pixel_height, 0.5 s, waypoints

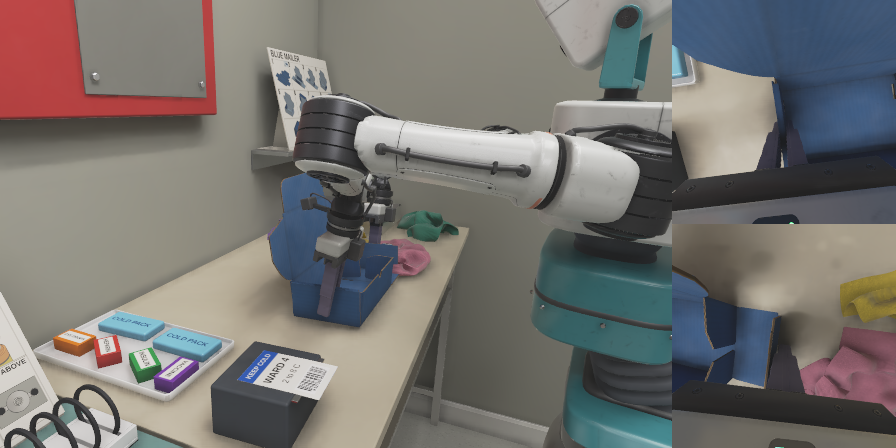R 108 415 1100, -7 98 -16, 38 18 91, 0. L -8 395 803, -16 98 7, 38 0 92, 9. Base. Camera 429, 1 27 96, 100 -3 0

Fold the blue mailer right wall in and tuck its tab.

R370262023499500500504 L325307033499500500498
